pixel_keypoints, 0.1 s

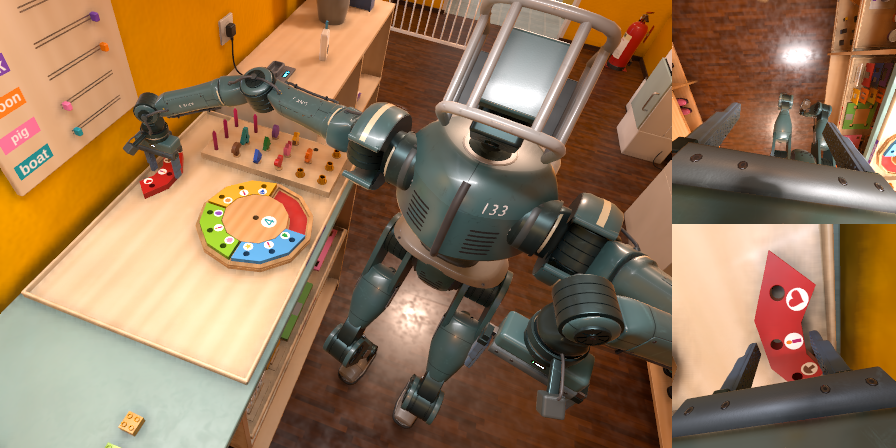R -491 -156 1243, -9 65 75, -95 -30 14, 66. L 253 230 626, -10 66 75, -82 -47 31, 110. Base. Camera 911, 10 -66 -75

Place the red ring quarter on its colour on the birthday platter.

R321370502343426502317414502 L710679500 B500500500
